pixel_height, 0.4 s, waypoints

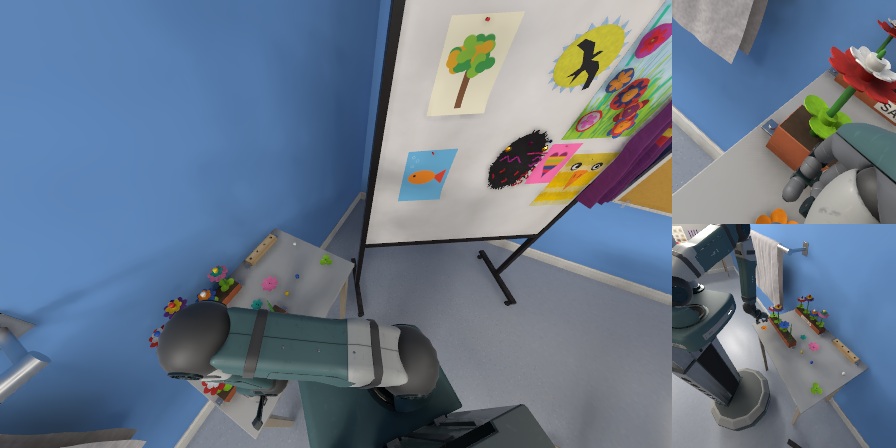R -262 914 68, 5 97 -24, -93 13 33, 12, tips 18 28 106, 17 66 108, 7 43 74. Base. Camera 962, 0 74 67, 100 0 0

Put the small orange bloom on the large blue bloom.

R259392028500504499501t500500500i500500500m500500500 B500500500
